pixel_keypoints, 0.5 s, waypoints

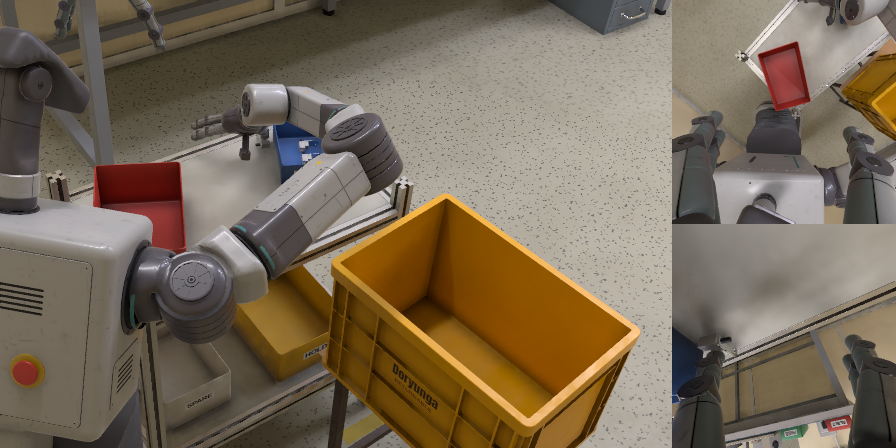R -221 -191 1918, -37 14 92, -93 -2 -37, 126, tips 0 -75 146, 12 74 147, -12 74 146. L -339 -287 1372, -8 73 68, 98 17 -7, 126, tips 0 75 145, 12 -74 147, -12 -74 147. Camera 1879, 7 -73 -68

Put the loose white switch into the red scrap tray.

R409348497427371497360364497t500501500i500500500m500499500 L268121501
